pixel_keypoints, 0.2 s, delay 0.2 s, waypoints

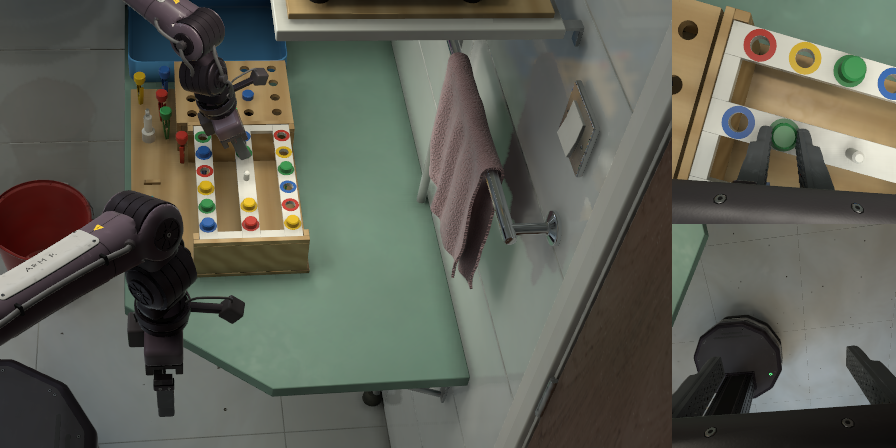R -227 195 1460, -9 65 76, 10 76 -64, 110. L -176 -143 2033, 24 54 81, 30 75 -59, 21. Base. Camera 2317, 9 -65 -76

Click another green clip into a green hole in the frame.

R331638501333656501333778501 L386321500407388503405376496 B500500500
